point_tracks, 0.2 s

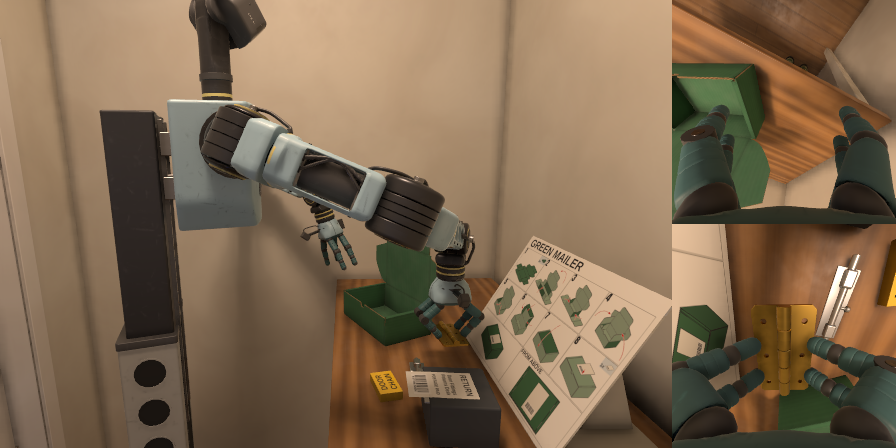R 247 245 883, 2 98 19, -100 3 -8, 41, tips 19 -28 113, 19 29 113, -19 29 114, -19 -28 113. L 12 115 1235, 32 94 13, -38 0 93, 112, tips 19 66 131, 19 -65 131, -19 -67 131, -19 67 131. Base. Camera 1260, -1 -98 -19
0: (449.0, 282.3, 0.860)
1: (460.5, 333.6, 0.885)
2: (433.7, 335.1, 0.880)
3: (0.019, -0.028, 0.113)
4: (0.019, 0.029, 0.113)
5: (-0.019, 0.029, 0.114)
6: (-0.019, -0.028, 0.113)
10: (326.6, 223.8, 1.219)
11: (331.1, 258.6, 1.296)
12: (347.7, 262.4, 1.174)
13: (0.019, 0.066, 0.131)
14: (0.019, -0.065, 0.131)
15: (-0.019, -0.067, 0.131)
16: (-0.019, 0.067, 0.131)
base: (0.000, 0.000, 0.000)

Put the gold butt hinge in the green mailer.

0: (441.0, 261.4, 0.877)
1: (449.6, 313.0, 0.898)
2: (429.1, 313.0, 0.900)
3: (0.019, -0.018, 0.108)
4: (0.019, 0.012, 0.106)
5: (-0.019, 0.012, 0.106)
6: (-0.019, -0.012, 0.106)
10: (326.4, 223.8, 1.219)
11: (331.0, 258.6, 1.296)
12: (347.6, 262.4, 1.174)
14: (0.019, -0.066, 0.132)
15: (-0.019, -0.066, 0.132)
16: (-0.019, 0.066, 0.131)
